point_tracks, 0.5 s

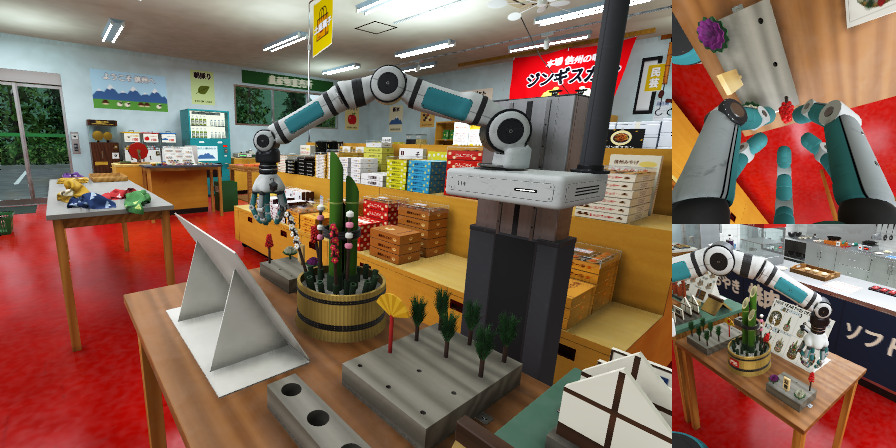R -217 -16 1214, 0 98 20, -82 -12 57, 42, tips 0 -29 147, 28 -9 146, 17 23 147, -16 23 147, -27 -9 147. Base. Camera 1190, 2 -98 -22
0: (267.8, 181.8, 1.190)
1: (275.9, 219.2, 1.197)
2: (262.6, 217.2, 1.232)
3: (0.000, -0.029, 0.147)
4: (0.028, -0.009, 0.146)
5: (0.017, 0.023, 0.147)
6: (-0.016, 0.023, 0.147)
7: (-0.027, -0.009, 0.147)
base: (0.000, 0.000, 0.000)

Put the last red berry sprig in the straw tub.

0: (267.1, 187.3, 1.200)
1: (274.7, 224.5, 1.209)
2: (261.6, 221.9, 1.244)
4: (0.027, -0.009, 0.146)
6: (-0.017, 0.023, 0.147)
